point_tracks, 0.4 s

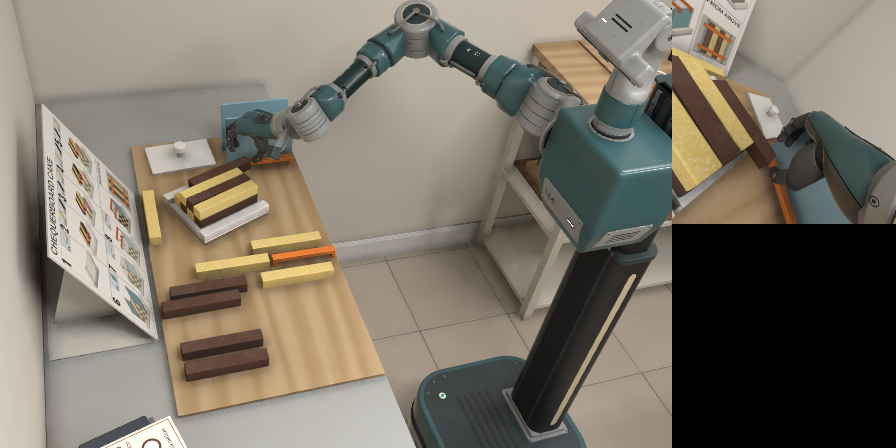R -206 -164 1667, -29 49 82, -84 -54 3, 40, tips 15 19 125, 24 74 125, 7 74 125, -10 40 66, -21 39 59. Base. Camera 1128, 10 -72 -68
0: (254.4, 118.3, 1.569)
1: (255.2, 157.6, 1.666)
2: (233.1, 143.6, 1.668)
3: (0.015, 0.019, 0.125)
4: (0.024, 0.074, 0.125)
5: (0.007, 0.074, 0.125)
6: (-0.010, 0.040, 0.066)
7: (-0.021, 0.039, 0.059)
base: (0.000, 0.000, 0.000)

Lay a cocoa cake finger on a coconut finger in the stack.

0: (251.4, 119.8, 1.567)
1: (249.1, 157.0, 1.667)
2: (226.2, 143.2, 1.662)
